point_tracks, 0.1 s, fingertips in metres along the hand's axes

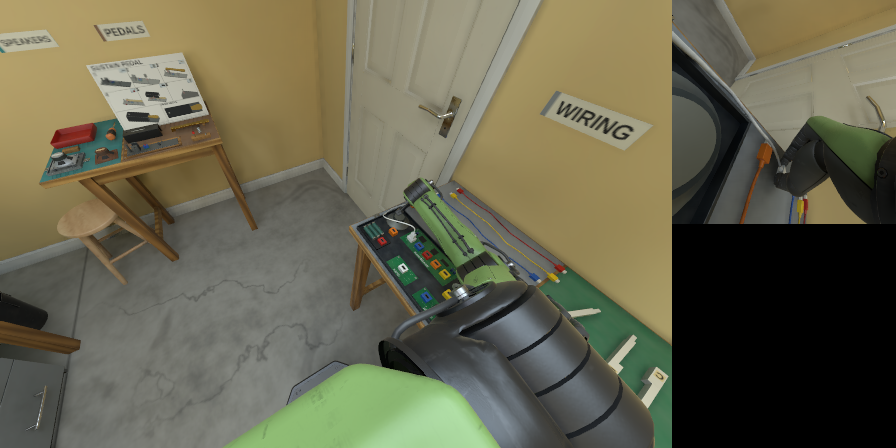R 333 -89 854, 63 39 68, -17 -78 61, 2, tips 15 36 124, 15 61 126, 7 44 73, -10 40 65. Base. Head -29 52. Camera 627, 0 -62 -78
0: (409.7, 183.7, 0.773)
1: (423.5, 201.7, 0.848)
2: (421.1, 197.7, 0.861)
3 thumb: (0.015, 0.036, 0.124)
4 index: (0.015, 0.061, 0.126)
5 middle: (0.007, 0.044, 0.073)
6 ring: (-0.010, 0.040, 0.065)
base: (0.000, 0.000, 0.000)
head: (-0.500, 0.899)

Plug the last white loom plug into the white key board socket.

0: (409.9, 183.9, 0.773)
1: (423.6, 202.0, 0.847)
2: (421.4, 198.3, 0.859)
3 thumb: (0.018, 0.060, 0.114)
4 index: (0.020, 0.032, 0.114)
5 middle: (0.007, 0.044, 0.070)
6 ring: (-0.010, 0.040, 0.062)
base: (0.000, 0.000, -0.001)
